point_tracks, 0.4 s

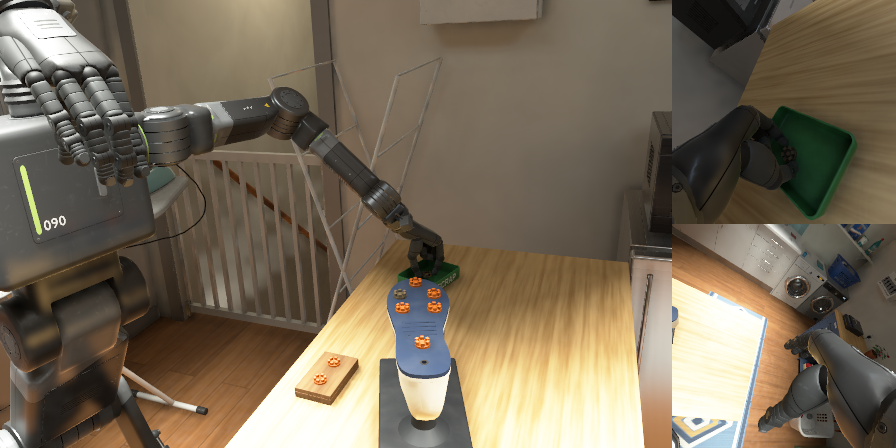R -222 -60 541, 6 93 35, 78 17 -60, 96, tips 15 -12 123, 21 106 124, 4 106 125, -13 107 122, -28 104 102. L 220 115 1407, 6 93 35, -96 16 -24, 15, tips 16 -26 124, 15 -67 126, 7 -45 63, -10 -42 56, -22 -42 51. Base. Camera 1480, -6 -93 -35
0: (68.3, 22.6, 0.499)
1: (65.9, 152.2, 0.576)
2: (132.6, 165.4, 0.506)
3: (0.015, -0.012, 0.123)
4: (0.021, 0.106, 0.124)
5: (0.004, 0.106, 0.125)
6: (-0.013, 0.107, 0.122)
7: (-0.028, 0.104, 0.102)
10: (425.2, 224.3, 1.365)
11: (418.9, 271.6, 1.403)
12: (432.2, 269.1, 1.411)
13: (0.016, -0.026, 0.124)
14: (0.015, -0.067, 0.126)
15: (0.007, -0.045, 0.063)
16: (-0.010, -0.042, 0.056)
17: (-0.022, -0.042, 0.051)
base: (0.000, 0.000, 0.000)

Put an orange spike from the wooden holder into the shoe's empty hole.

0: (68.8, 22.7, 0.499)
1: (66.4, 152.3, 0.576)
2: (133.2, 165.6, 0.506)
10: (425.4, 218.7, 1.360)
11: (418.7, 266.5, 1.398)
12: (432.9, 263.8, 1.407)
13: (0.016, -0.024, 0.124)
14: (0.015, -0.070, 0.126)
15: (0.006, -0.044, 0.074)
16: (-0.010, -0.040, 0.065)
17: (-0.021, -0.039, 0.058)
